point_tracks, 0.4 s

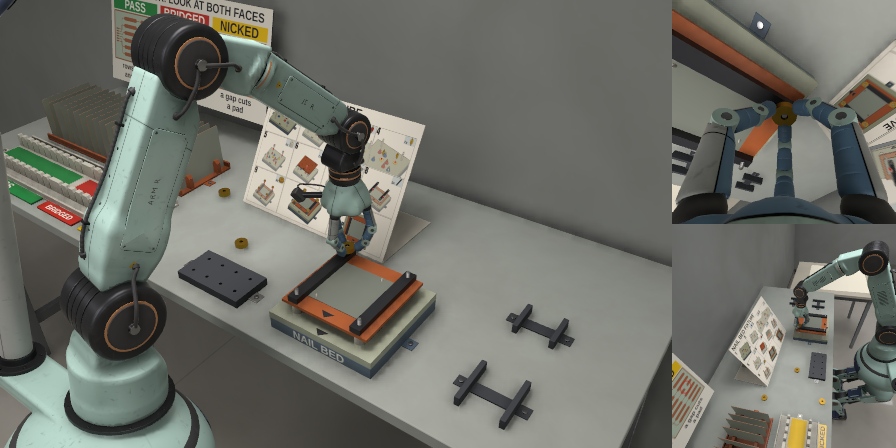R 23 41 1281, 4 83 56, 56 -48 68, 23, tips 0 -19 146, 18 9 146, -16 10 146. Base. Camera 853, -4 -83 -56
0: (344.6, 191.4, 1.214)
1: (340.6, 249.2, 1.267)
2: (352.4, 238.2, 1.296)
3: (0.000, -0.019, 0.146)
4: (0.018, 0.009, 0.146)
5: (-0.016, 0.010, 0.146)
base: (0.000, 0.000, 0.000)

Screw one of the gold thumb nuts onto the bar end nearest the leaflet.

0: (344.7, 190.7, 1.214)
1: (339.9, 243.6, 1.281)
2: (354.0, 242.7, 1.281)
3: (0.000, -0.002, 0.138)
4: (-0.003, -0.001, 0.134)
5: (0.004, -0.004, 0.134)
